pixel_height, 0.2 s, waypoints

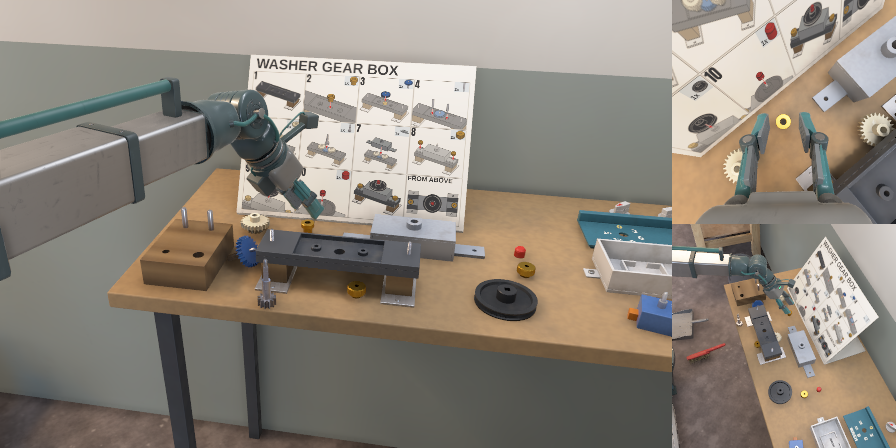R -44 447 908, 41 82 40, 70 0 -72, 38. Camera 507, 1 47 88, 100 -2 0

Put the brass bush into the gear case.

R306214035
